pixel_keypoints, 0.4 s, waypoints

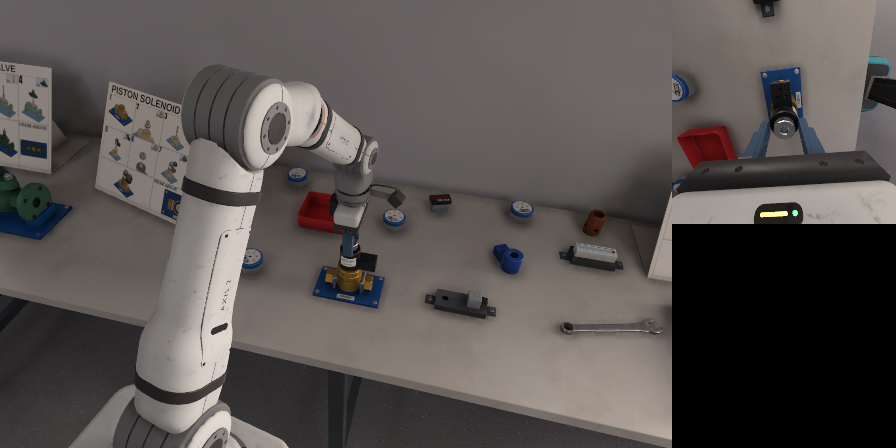R 32 40 1015, -1 75 66, -27 64 -72, 40. Base. Camera 849, 1 -75 -67

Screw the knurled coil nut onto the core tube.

R516460499505515496522539503 B501500500
